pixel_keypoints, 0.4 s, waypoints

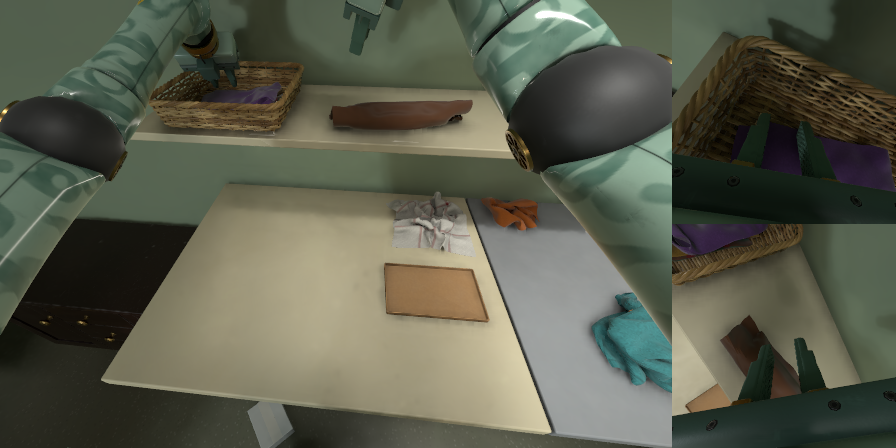R 40 -309 436, -13 15 98, 33 -93 19, 24. L -260 -333 611, -8 4 100, 99 -9 8, 31. Base. Head 6 46. Camera 1405, 0 -70 -72

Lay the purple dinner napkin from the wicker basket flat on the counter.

R544117500 L368238514400291512378293512 B500500500
